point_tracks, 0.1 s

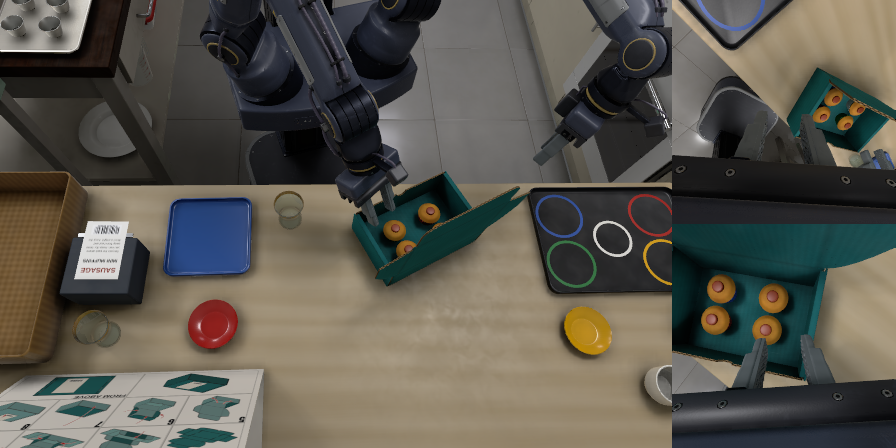R 84 -23 844, 28 64 71, -72 63 -29, 34. L 382 -131 823, -31 50 81, -59 57 -57, 34. Base. Camera 875, 5 -41 -91
0: (364.9, 163.1, 0.758)
1: (389.9, 201.6, 0.851)
2: (369.8, 219.7, 0.836)
10: (596.1, 104.1, 0.725)
11: (540.0, 158.0, 0.808)
12: (549.7, 143.9, 0.838)
base: (0.000, 0.000, 0.000)

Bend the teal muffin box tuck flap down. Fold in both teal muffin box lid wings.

0: (344.1, 170.9, 0.725)
1: (375.5, 202.9, 0.823)
2: (360.1, 226.2, 0.805)
10: (606.7, 102.3, 0.714)
11: (543.4, 155.7, 0.787)
12: (547.0, 139.7, 0.822)
